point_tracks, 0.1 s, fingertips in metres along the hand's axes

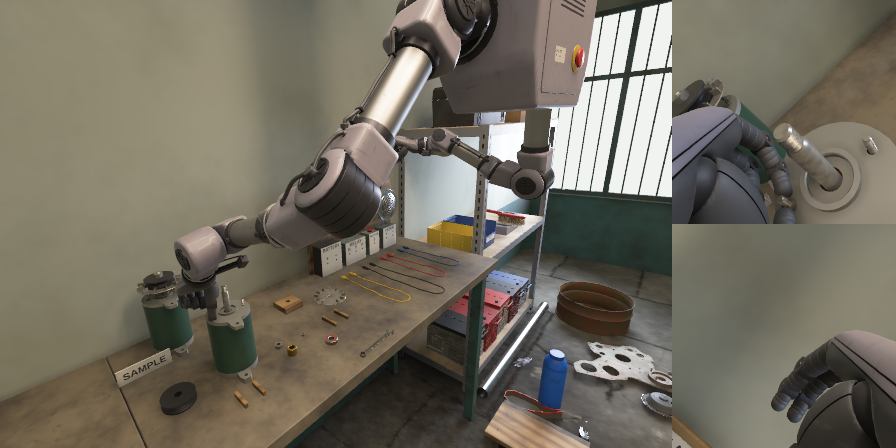R 187 -251 1248, -64 56 53, -62 -78 8, 36, tips 15 22 124, 23 73 126, 5 73 125, -11 40 66, -27 38 59. L -291 214 751, 6 96 28, 57 19 -80, 1, tips 16 -34 108, 22 -56 109, 5 -44 70, -11 -40 62, -27 -38 56. Base. Camera 556, -6 -96 -29
0: (407.3, 136.1, 1.184)
1: (388.3, 163.5, 1.246)
2: (379.1, 152.3, 1.251)
3 thumb: (0.015, 0.022, 0.124)
4 index: (0.023, 0.073, 0.126)
5 middle: (0.005, 0.073, 0.125)
6 ring: (-0.011, 0.040, 0.066)
7 little: (-0.027, 0.038, 0.059)
10: (200.2, 267.9, 0.718)
11: (210.7, 317.5, 0.743)
12: (208.2, 313.6, 0.760)
13 thumb: (0.016, -0.034, 0.108)
14 index: (0.022, -0.056, 0.109)
15 middle: (0.005, -0.044, 0.070)
16 ring: (-0.011, -0.040, 0.062)
17 little: (-0.027, -0.038, 0.056)
base: (0.000, 0.000, 0.000)

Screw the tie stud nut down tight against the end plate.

0: (407.3, 136.1, 1.185)
1: (388.3, 163.5, 1.246)
2: (379.1, 152.3, 1.251)
3 thumb: (0.015, 0.021, 0.124)
6 ring: (-0.012, 0.040, 0.065)
10: (200.7, 268.1, 0.718)
11: (212.8, 317.0, 0.745)
12: (206.5, 314.4, 0.758)
13 thumb: (0.016, -0.033, 0.108)
14 index: (0.022, -0.058, 0.109)
16 ring: (-0.011, -0.040, 0.063)
